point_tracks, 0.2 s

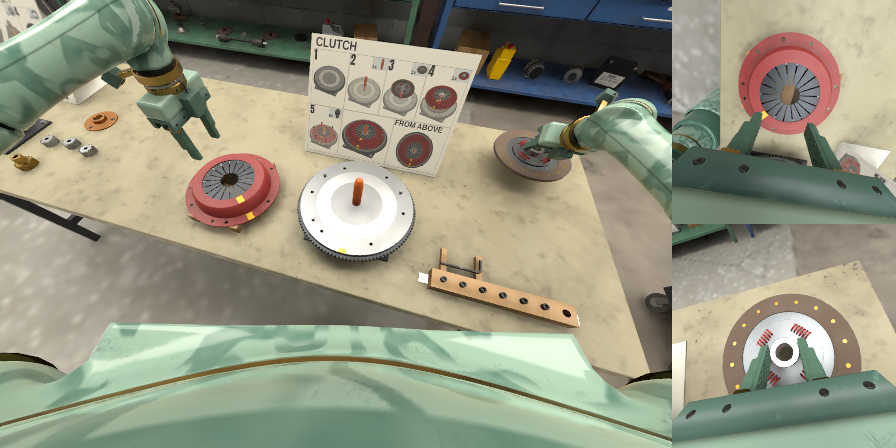R 558 -212 618, 19 -14 97, 96 26 -15, 38. L -284 -175 484, 0 49 87, 29 -84 47, 60. Base. Camera 529, 0 -49 -87
0: (574.5, 135.5, 0.501)
1: (526.1, 144.0, 0.622)
2: (548.9, 148.3, 0.613)
10: (167.0, 84.8, 0.379)
11: (213.5, 130.1, 0.502)
12: (192.8, 154.7, 0.465)
base: (0.000, 0.000, 0.000)

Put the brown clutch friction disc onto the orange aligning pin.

0: (578.0, 134.2, 0.464)
1: (527.9, 143.4, 0.584)
2: (547.8, 147.2, 0.577)
10: (166.4, 85.3, 0.378)
11: (213.1, 130.4, 0.502)
12: (192.4, 155.1, 0.465)
